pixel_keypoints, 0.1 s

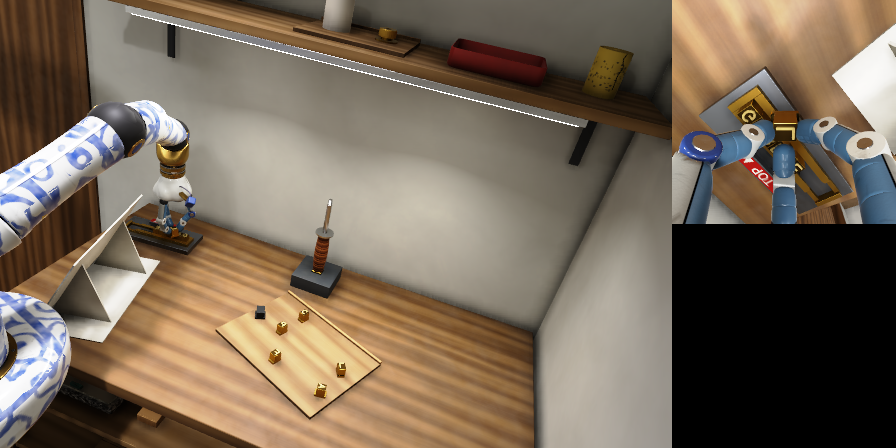R -424 4 1308, -17 85 50, -96 -3 -27, 14, tips 0 -16 147, 15 10 147, -9 6 145. Base. Camera 801, 17 -85 -50

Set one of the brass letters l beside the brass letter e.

R316426517320487517313488516t500504499i496495498m500501500 B500500500
